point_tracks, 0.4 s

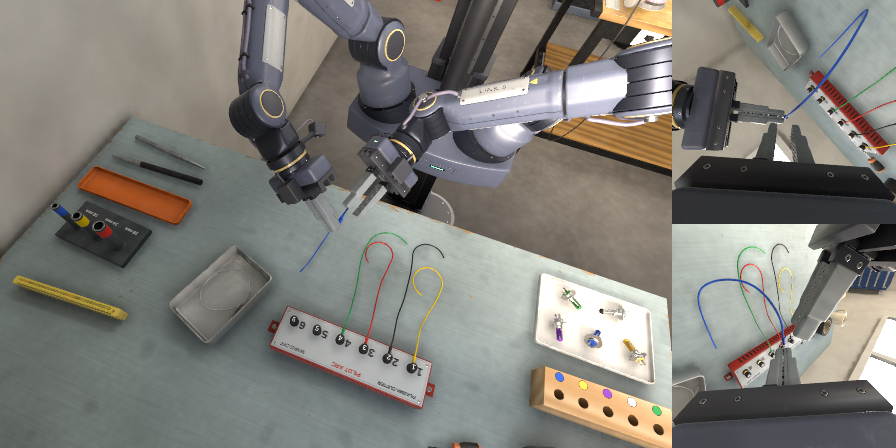R -9 0 645, 51 77 38, 70 -11 -70, 0. L 35 -31 654, -64 76 -9, 62 58 53, 20. Camera 1623, 6 -49 -87
0: (293.2, 166.8, 0.599)
1: (326.4, 223.5, 0.652)
2: (334.2, 222.3, 0.638)
10: (395.8, 156.3, 0.665)
11: (360.7, 212.4, 0.664)
12: (347.7, 199.1, 0.643)

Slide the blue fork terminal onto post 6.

0: (293.3, 167.0, 0.599)
1: (326.3, 223.6, 0.652)
2: (334.3, 222.4, 0.638)
10: (395.3, 157.0, 0.665)
11: (360.2, 213.0, 0.664)
12: (347.2, 199.7, 0.643)
